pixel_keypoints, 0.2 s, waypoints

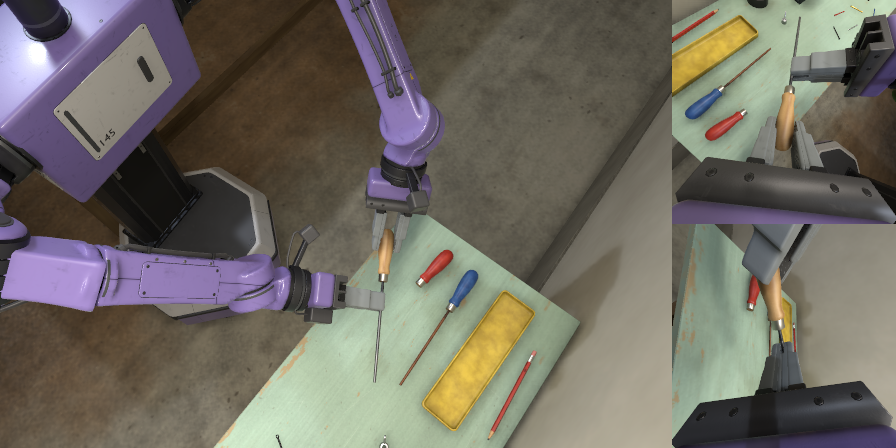R 63 125 802, 91 19 37, 41 -21 -89, 4. L 85 29 829, -12 83 55, -99 -12 -4, 24. Camera 902, 0 -37 -93

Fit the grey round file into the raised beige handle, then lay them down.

R472592488536607498541606505 L556433498541528499553530496
